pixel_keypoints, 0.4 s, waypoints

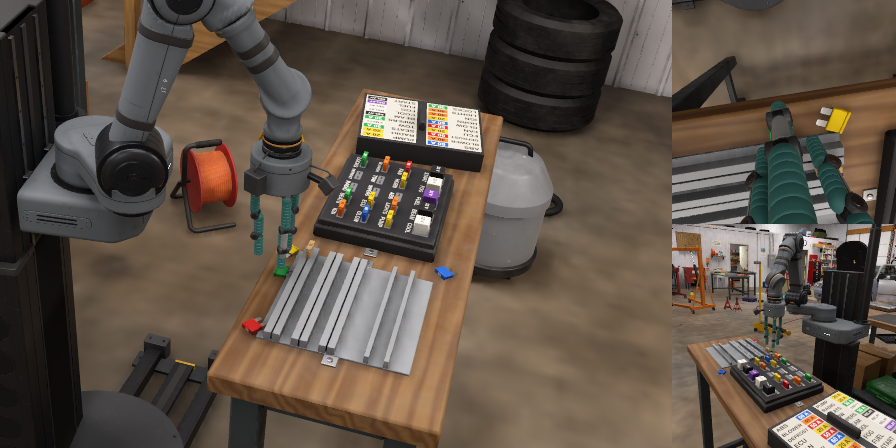R -105 45 1515, -9 83 55, -35 -54 76, 45. Base. Camera 927, 11 -83 -55

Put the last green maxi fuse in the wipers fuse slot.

R442456500442559500433526501 B500500500
